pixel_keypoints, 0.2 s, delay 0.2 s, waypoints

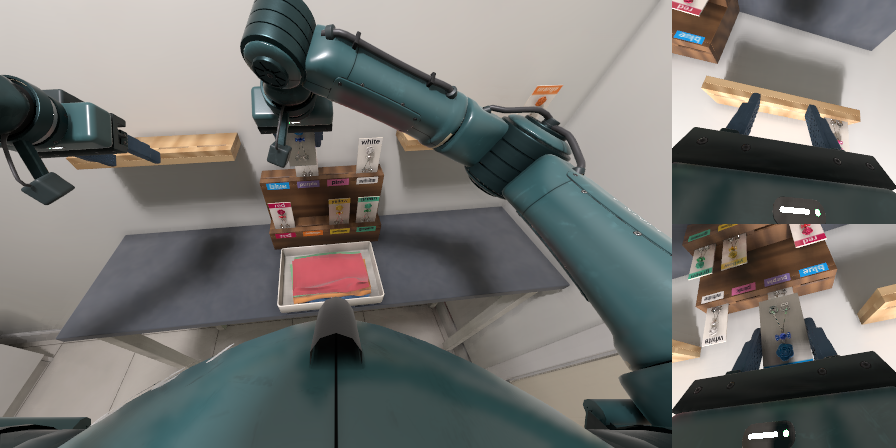R -68 -159 427, -6 9 99, -100 7 -7, 55. L -348 -113 378, -6 3 100, -99 8 -6, 63. Base. Head 0 48. Camera 542, 0 -67 -74

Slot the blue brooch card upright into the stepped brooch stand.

R415332510452380507416382508 L147312482228383487280378487 B500500500 E500499
